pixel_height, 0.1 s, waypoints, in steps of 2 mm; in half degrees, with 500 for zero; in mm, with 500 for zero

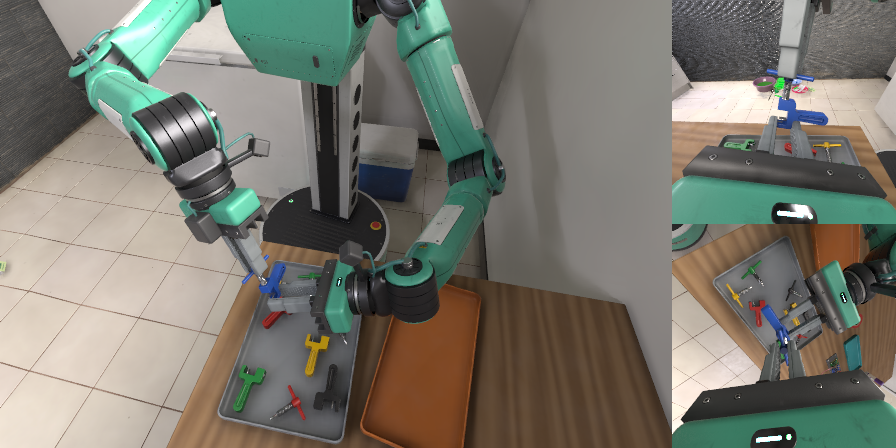R -127 416 285, 29 92 -25, 81 -38 -45, 11. L -97 486 267, -95 28 10, 17 23 96, 20. Camera 1408, -1 76 66, 100 1 0

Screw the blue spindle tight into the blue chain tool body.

R252263496499498500489 L278296461500500499480
